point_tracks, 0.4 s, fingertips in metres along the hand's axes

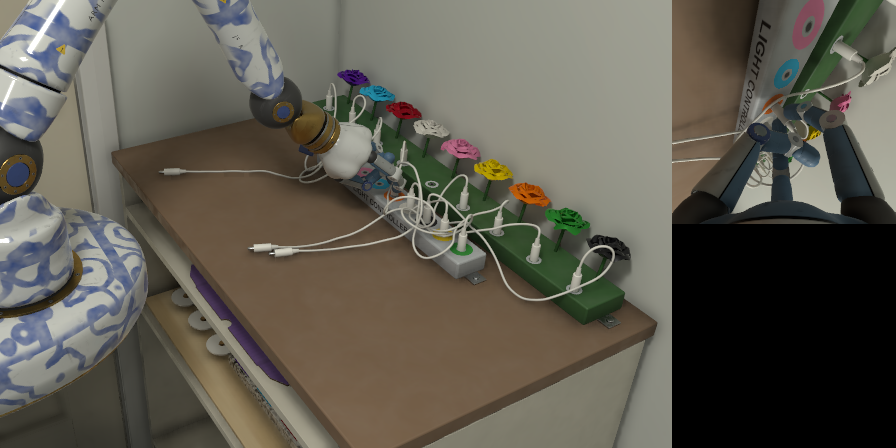R 90 -64 1339, 69 42 59, 63 -74 -21, 17, tips 0 29 102, 10 2 144, -11 0 143. Base. Camera 1585, 4 -83 -55
0: (339.4, 145.7, 1.269)
1: (384.4, 191.0, 1.343)
2: (399.8, 173.1, 1.335)
3 thumb: (0.000, 0.029, 0.102)
4 index: (0.010, 0.002, 0.144)
5 middle: (-0.011, 0.000, 0.143)
base: (0.000, 0.000, 0.000)

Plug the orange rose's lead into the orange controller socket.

0: (339.5, 148.5, 1.272)
1: (383.8, 194.1, 1.346)
2: (399.6, 175.8, 1.338)
3 thumb: (0.000, 0.028, 0.101)
4 index: (0.014, 0.006, 0.142)
5 middle: (-0.015, 0.004, 0.142)
